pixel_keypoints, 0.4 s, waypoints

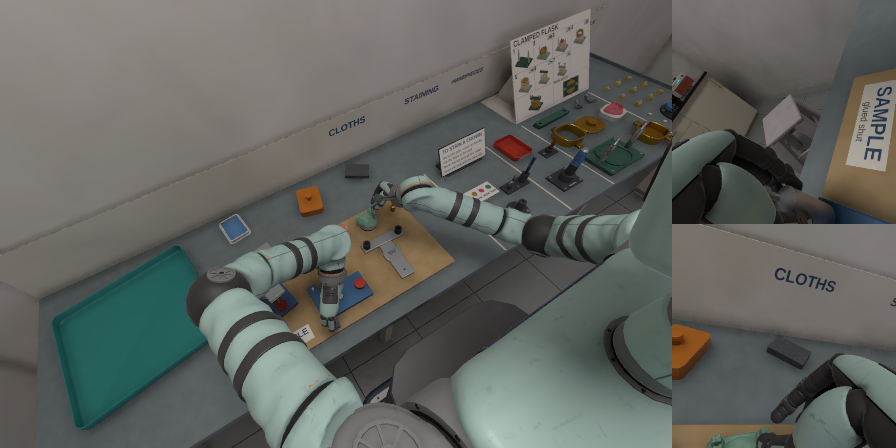R 111 -58 930, -40 53 74, 1 -81 59, 5, tips 13 27 104, 13 52 105, 6 37 62. L -13 227 772, 9 59 80, 5 -80 59, 15, tips 14 -25 104, 20 -52 105, 5 -53 104. Base. Camera 827, -8 -59 -80

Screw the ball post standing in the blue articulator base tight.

R558430499537472502536466497t500500500i500500500m500500500 L488606499497633490490641509t499487496i499507498m500504498 B500500500
